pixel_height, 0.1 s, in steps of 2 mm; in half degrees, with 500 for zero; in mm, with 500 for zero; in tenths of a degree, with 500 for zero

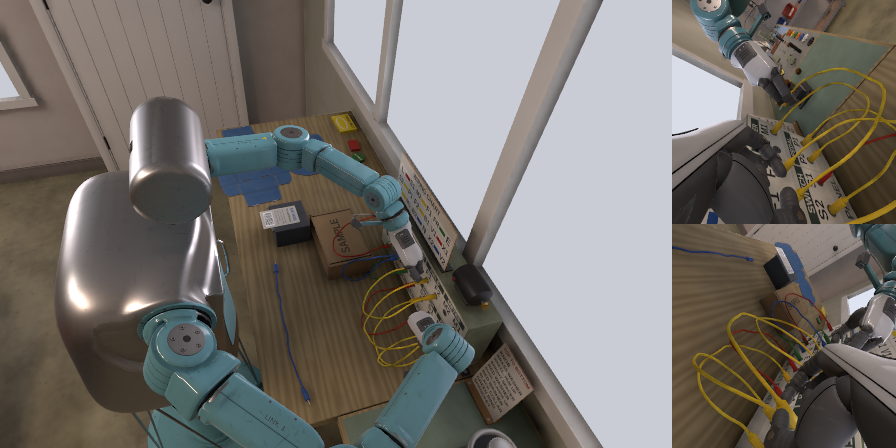R 230 883 467, 29 95 10, -31 0 95, 1, tips 17 35 106, 19 58 108, 7 45 62. L 213 853 642, 28 96 6, -42 7 90, 6, tips 18 -32 105, 19 -63 107, 6 -44 66. Base. Camera 1800, 2 73 69, 100 -3 0

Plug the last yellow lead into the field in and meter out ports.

R414330463499501501499t501505498i501495498m500500500 L396267478503482499501t500501501i499500500m500500506 B500500500
